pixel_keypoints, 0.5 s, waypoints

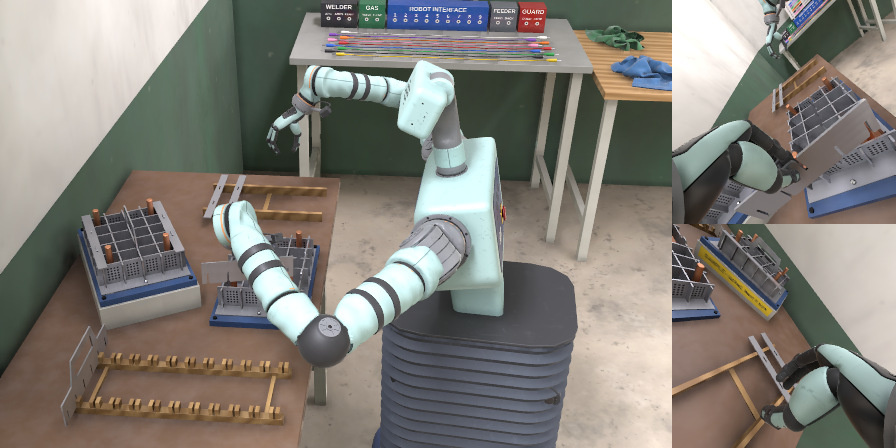R -133 -199 2117, 0 85 52, -98 11 -18, 31, tips 13 17 104, 18 61 105, 3 61 105. L -197 81 1669, 1 80 60, 25 58 -78, 0, tips 13 -32 104, 18 -43 106, 4 -45 105. Base. Camera 1105, 0 -85 -52

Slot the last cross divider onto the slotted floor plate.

R448324500457386500441388501t500500500i500500500m500500500 L414465545418536543419527543t501493498i499505498m500502499 B500500500
